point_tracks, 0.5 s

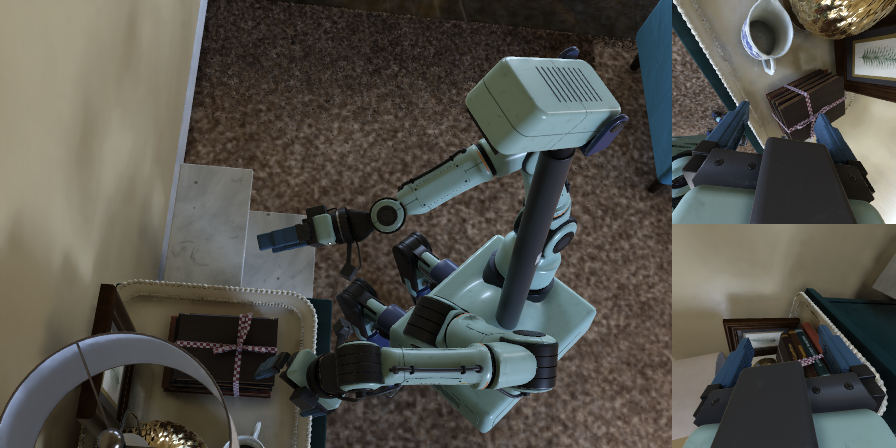R -120 36 1408, -97 23 12, 14 8 99, 94. L -85 280 1277, -53 32 78, -72 -66 -22, 94. Camera 2258, 10 -42 -90
0: (332.6, 227.5, 1.394)
1: (263.1, 240.5, 1.352)
2: (277.1, 243.8, 1.464)
10: (321.5, 377.2, 1.183)
11: (259.7, 367.9, 1.265)
12: (309.3, 409.1, 1.290)

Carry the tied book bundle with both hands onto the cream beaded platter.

done
